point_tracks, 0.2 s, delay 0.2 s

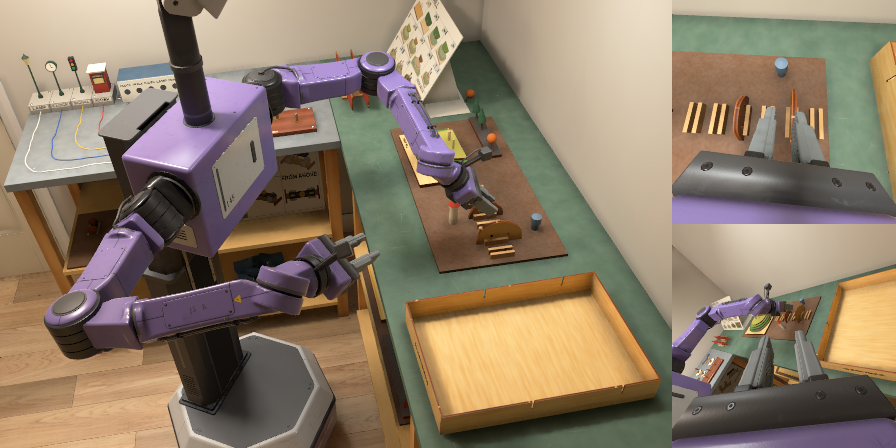R 49 45 1201, 65 -28 71, 61 74 -28, 30. L 368 -46 1642, 70 45 55, 5 74 -67, 23. Base. Camera 2053, -6 -74 -67
0: (317.4, 270.7, 1.117)
1: (354.2, 238.0, 1.208)
2: (371.8, 259.1, 1.195)
10: (458.1, 179.8, 1.575)
11: (489.7, 210.7, 1.627)
12: (486.1, 197.6, 1.656)
base: (0.000, 0.000, 0.000)

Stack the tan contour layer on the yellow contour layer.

0: (317.4, 270.4, 1.117)
1: (354.2, 237.6, 1.209)
2: (371.8, 258.7, 1.195)
10: (466.3, 187.9, 1.579)
11: (495.0, 221.1, 1.632)
12: (489.5, 209.4, 1.664)
